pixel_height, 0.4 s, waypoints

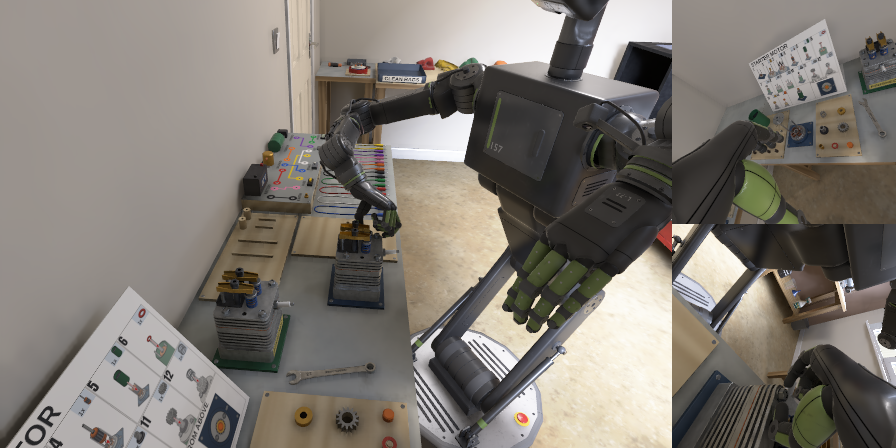R 107 537 729, -4 89 -45, 99 -3 -13, 10, tips 17 29 106, 18 65 108, 7 43 74, -10 40 66, -22 39 60. L 259 313 329, 0 100 0, 90 0 43, 96, tips 15 12 123, 21 -106 124, 4 -106 125, -13 -107 122, -28 -104 102. Base. Camera 652, 1 56 83, 100 -2 0

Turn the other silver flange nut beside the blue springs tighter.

R376238116501484500501t500500500i499501500m500500499r500500500l500500500 L552290339 B500500500
